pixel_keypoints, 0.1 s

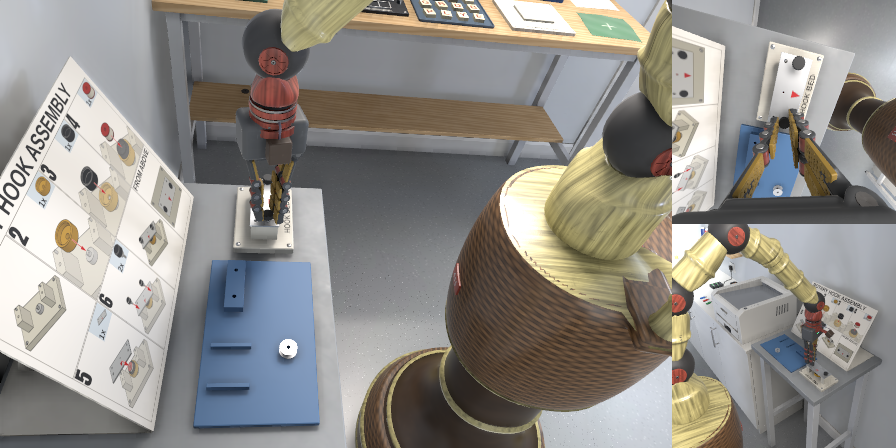R -110 -26 814, -13 69 71, 93 -16 33, 16. Camera 658, 13 -69 -71

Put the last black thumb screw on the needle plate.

R434387501421478502440474500
